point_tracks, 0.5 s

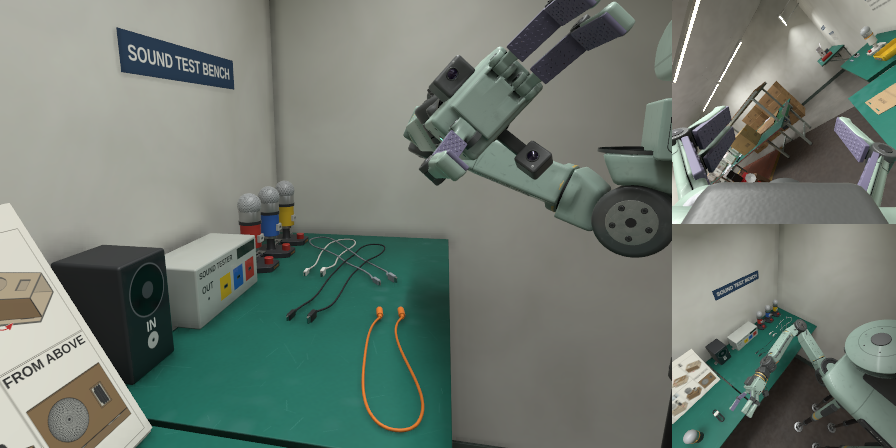R 121 -87 285, -7 15 -99, -67 73 15, 120. Base. Camera 1145, -1 -98 -22
0: (478.6, 106.5, 0.404)
1: (609.2, -2.9, 0.275)
2: (448.3, 168.4, 0.296)
base: (0.000, 0.000, 0.000)

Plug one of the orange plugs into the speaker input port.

0: (444.8, 100.4, 0.436)
1: (452.3, 59.8, 0.300)
2: (387.5, 217.8, 0.387)
